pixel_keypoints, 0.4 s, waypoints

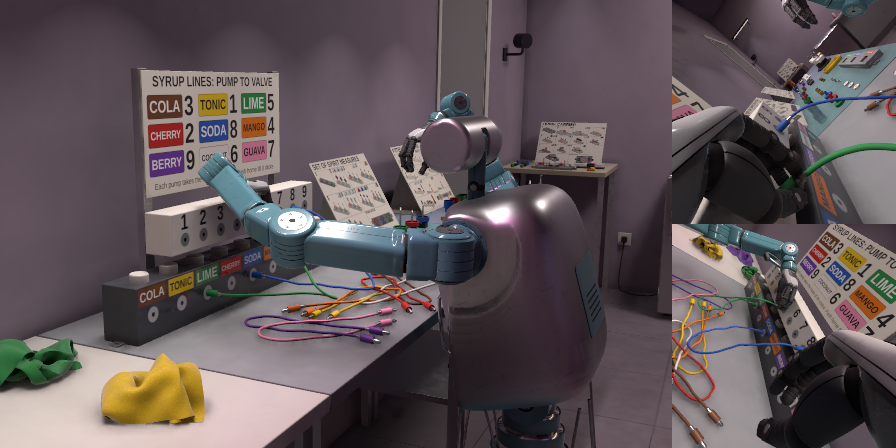R 221 -153 2135, -15 99 6, -87 -11 -47, 25, tips 15 27 125, 24 66 125, 6 67 125. L -181 -11 1870, 10 81 57, -41 56 -72, 10, tips 15 -34 124, 24 -58 125, 7 -59 125. Base. Camera 520, 0 -98 -18

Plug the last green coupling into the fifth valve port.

R586352500586419501571414499t500499499i500500500m500500500 L417429499423495501427488498t503475489i497515494m499514494 B500500500
